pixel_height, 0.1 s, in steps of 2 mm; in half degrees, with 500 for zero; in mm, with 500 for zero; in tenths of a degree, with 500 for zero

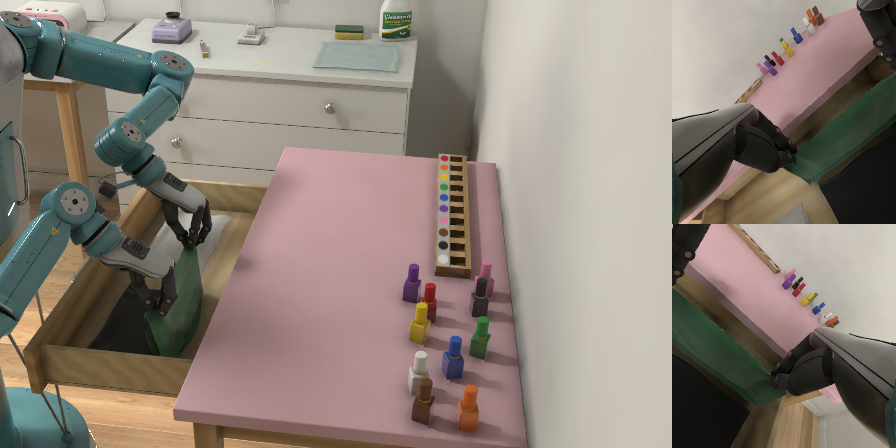R -267 777 1042, 9 100 -1, 99 -9 -12, 0, tips 16 38 125, 21 49 125, 4 46 125. L -244 770 1234, 9 100 -1, -99 9 12, 0, tips 13 -39 124, 21 -46 124, 4 -49 126. Base. Camera 1560, 1 51 86, 100 -3 0

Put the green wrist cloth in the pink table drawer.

R152309389t505541477i497473485m502488492 L185243392500500500501t507459477i496525486m502514491 B500500500
